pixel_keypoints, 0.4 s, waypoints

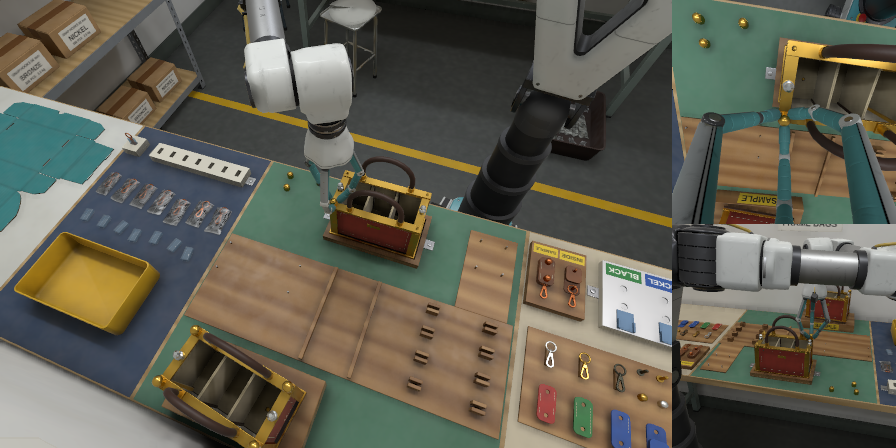R -5 -48 739, 4 51 86, 73 57 -37, 12, tips 0 -11 199, 11 6 199, -12 8 200. Base. Camera 740, -4 -52 -86

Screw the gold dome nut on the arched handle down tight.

R493405501487462494506464506t500495500i505502500m495503500 B500500500
